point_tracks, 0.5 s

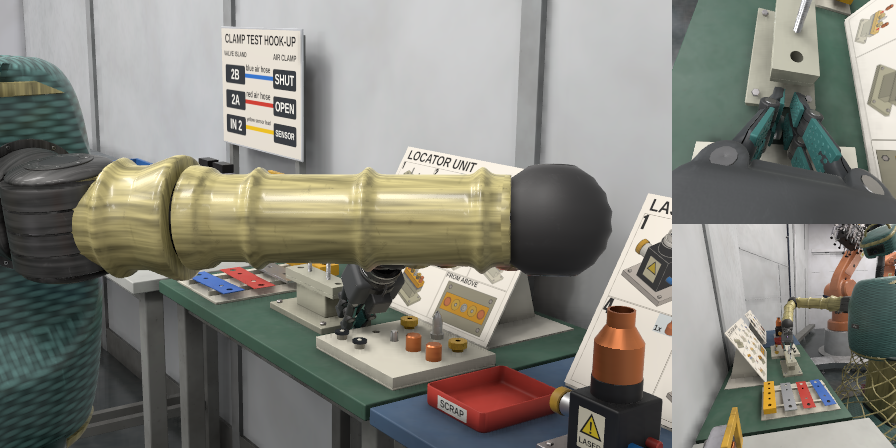R 26 150 1608, -27 55 79, 93 -8 37, 11. Camera 520, 0 -98 -21
0: (372.1, 277.3, 1.513)
1: (342.0, 314.9, 1.602)
2: (359.1, 312.8, 1.613)

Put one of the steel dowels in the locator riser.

0: (375.5, 276.0, 1.522)
1: (340.5, 314.5, 1.605)
2: (355.1, 311.9, 1.619)
